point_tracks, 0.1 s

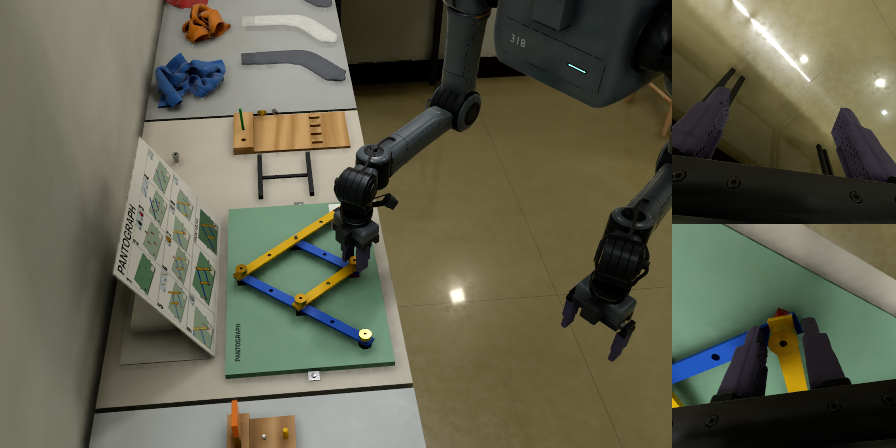R 42 79 1635, 0 74 68, 67 50 -55, 34. L 479 210 1386, 0 74 67, 65 51 -56, 94. Base. Camera 1220, 0 -74 -67
0: (355.1, 218.6, 1.554)
1: (345.7, 252.4, 1.650)
2: (362.6, 265.3, 1.620)
10: (606.0, 291.6, 1.305)
11: (616.7, 353.3, 1.354)
12: (565.4, 317.1, 1.418)
base: (0.000, 0.000, 0.000)

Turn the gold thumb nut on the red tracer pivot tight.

0: (354.9, 218.6, 1.554)
1: (342.5, 255.4, 1.643)
2: (365.4, 262.1, 1.628)
10: (606.0, 291.6, 1.305)
11: (616.7, 353.4, 1.354)
12: (565.4, 317.2, 1.418)
